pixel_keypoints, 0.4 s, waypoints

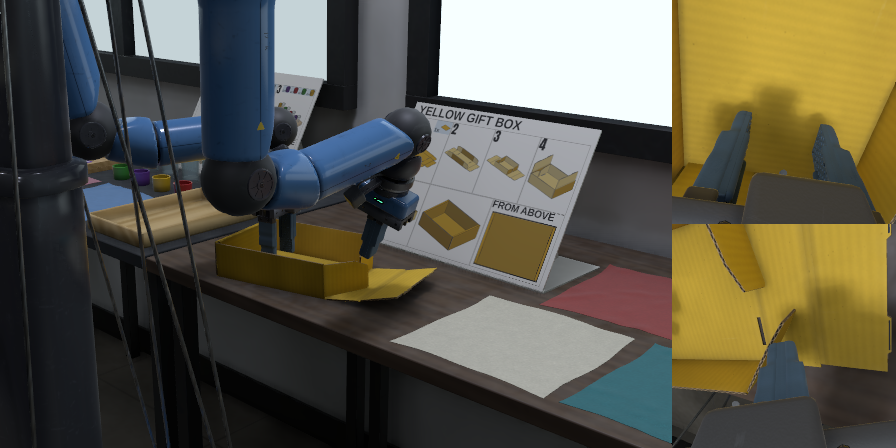R 55 40 1476, -23 81 54, 82 47 -34, 0. L -105 47 1622, 0 96 29, -49 25 -83, 50. Base. Camera 553, 1 -96 -29

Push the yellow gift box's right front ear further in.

R550480505525561505537572504 L442461505431564505452548504 B500500500
